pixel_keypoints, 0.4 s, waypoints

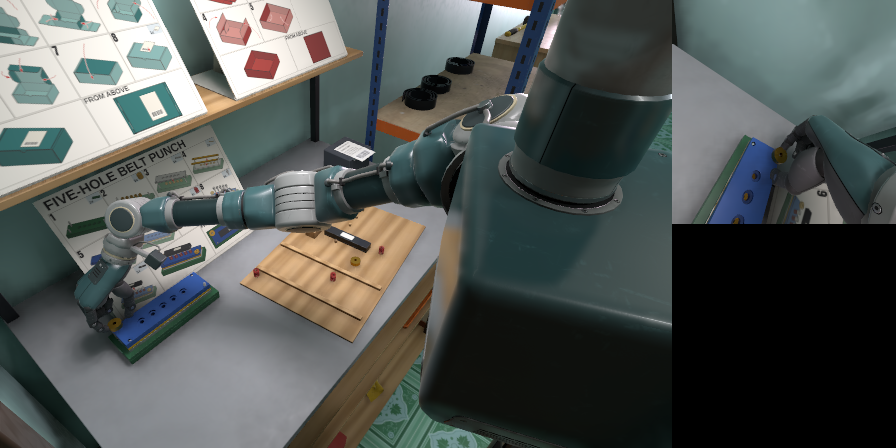R -438 190 778, -3 76 65, -67 47 -58, 18, tips 15 24 124, 15 71 126, 6 43 74, -10 40 66, -22 39 59. Base. Camera 736, 3 -75 -66

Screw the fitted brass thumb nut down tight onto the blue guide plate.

R256588491286640490271654495t500500500i500496499m500500499r500500500l500500500 B500500500
